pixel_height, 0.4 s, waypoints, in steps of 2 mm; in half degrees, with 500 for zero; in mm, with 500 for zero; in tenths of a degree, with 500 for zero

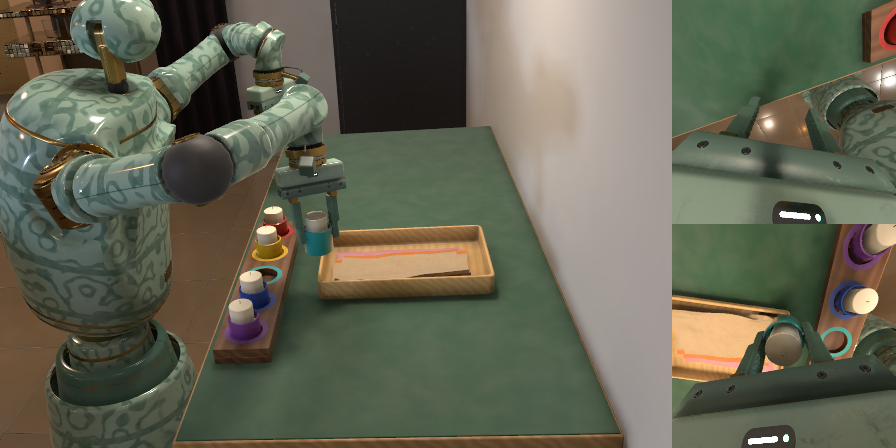R -75 540 1078, 5 98 -20, -96 -1 -29, 48. L -179 508 1527, -1 100 -1, -61 -1 -79, 64. Base. Camera 1467, -3 44 90, 100 8 0

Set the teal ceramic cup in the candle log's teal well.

R264241448500511500494 L275135479 B500500500
